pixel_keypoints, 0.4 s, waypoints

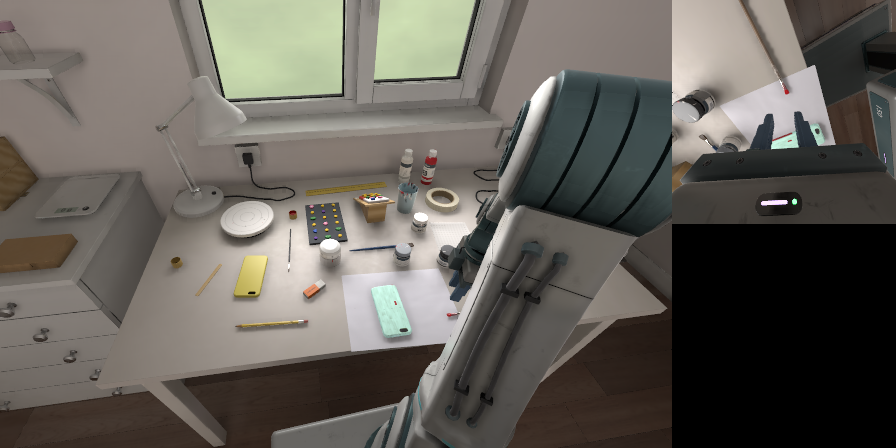R 274 150 686, -10 73 68, -22 65 -73, 29. Base. Head -11 42. Camera 1421, 0 -74 -67

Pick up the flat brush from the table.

R668543507632585492640608499 B500500500
